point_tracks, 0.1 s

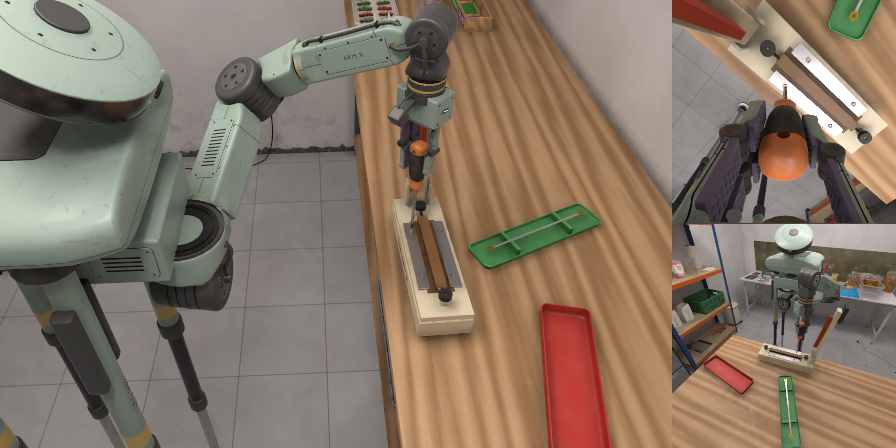R 152 -117 1075, 2 74 68, 72 46 -52, 31. Base. Camera 889, -1 -73 -68
0: (423.7, 101.6, 0.994)
1: (407.2, 153.4, 1.088)
2: (429.1, 164.7, 1.062)
base: (0.000, 0.000, 0.000)

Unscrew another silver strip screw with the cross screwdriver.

0: (425.1, 102.6, 0.992)
1: (414.8, 153.5, 1.088)
2: (423.9, 166.5, 1.058)
